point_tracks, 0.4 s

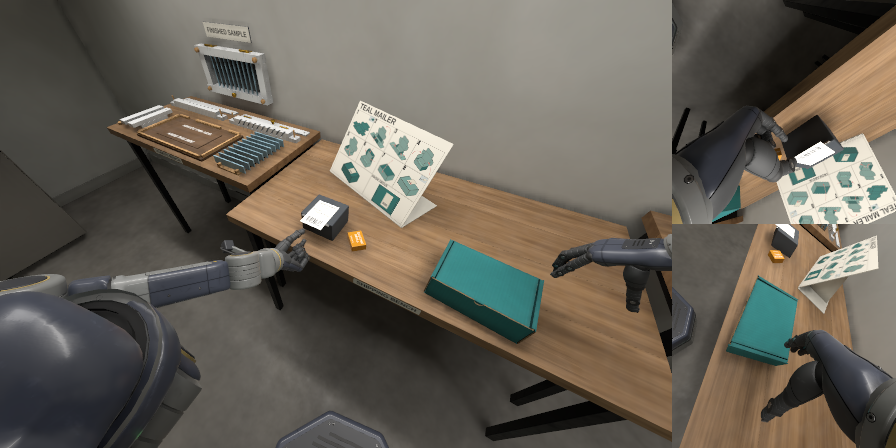R 516 128 505, 11 78 61, -62 -43 66, 96, tips 15 -12 123, 21 106 124, 4 106 125, -12 107 122, -28 105 102. L -99 41 730, 51 -62 60, 0 -69 -72, 16, tips 15 -25 124, 15 -68 125, 6 -44 74, -10 -40 66, -22 -39 60. Base. Head 20 46. Camera 628, 0 -70 -72
0: (627.2, 243.0, 0.431)
1: (631.6, 305.1, 0.467)
2: (556.6, 270.8, 0.543)
3: (0.015, -0.012, 0.123)
4: (0.021, 0.106, 0.124)
5: (0.004, 0.106, 0.125)
6: (-0.012, 0.107, 0.122)
7: (-0.028, 0.105, 0.102)
10: (273.9, 266.8, 0.659)
11: (300.4, 232.9, 0.717)
12: (301.6, 241.0, 0.743)
13: (0.015, -0.025, 0.124)
14: (0.015, -0.068, 0.125)
15: (0.006, -0.044, 0.074)
16: (-0.010, -0.040, 0.066)
17: (-0.022, -0.039, 0.060)
base: (0.000, 0.000, 0.000)
head: (0.347, 0.800)

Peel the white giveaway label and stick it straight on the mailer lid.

0: (627.4, 243.1, 0.431)
1: (631.7, 305.1, 0.467)
2: (556.7, 270.9, 0.543)
3: (0.014, -0.012, 0.123)
7: (-0.029, 0.105, 0.102)
10: (280.7, 256.8, 0.678)
11: (305.8, 225.7, 0.741)
12: (306.5, 231.6, 0.759)
13: (0.015, -0.029, 0.123)
14: (0.015, -0.064, 0.124)
15: (0.006, -0.044, 0.075)
16: (-0.011, -0.040, 0.066)
17: (-0.021, -0.039, 0.060)
head: (0.346, 0.800)
